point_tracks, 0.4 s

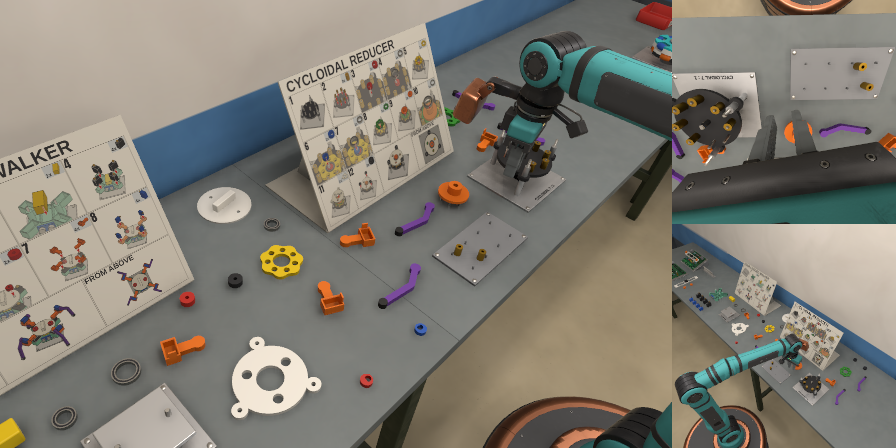R 345 -112 1047, -7 72 69, -54 56 -63, 22. Base. Camera 741, 7 -72 -69
0: (531.9, 112.9, 0.964)
1: (515.3, 160.5, 1.060)
2: (508.2, 171.0, 1.034)
base: (0.000, 0.000, 0.000)

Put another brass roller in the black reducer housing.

0: (514.4, 162.3, 0.905)
1: (499.6, 209.0, 1.000)
2: (489.1, 220.0, 0.975)
